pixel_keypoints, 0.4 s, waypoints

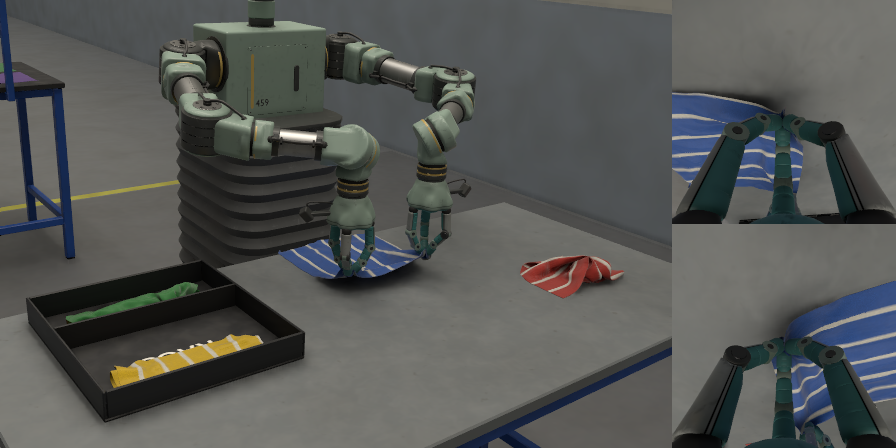R 25 84 1542, -4 94 35, 23 -33 92, 2, tips 0 -8 147, 7 6 146, -9 5 147. L 186 49 1634, -3 94 33, 86 19 -47, 1, tips 0 7 146, 7 -6 146, -7 -6 147. Base. Camera 655, 4 -94 -34

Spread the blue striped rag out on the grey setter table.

R527498485521593477525577494t500526482i472482476m531481473 L604473487612561482590553491t500476484i472519474m530519473 B499500500
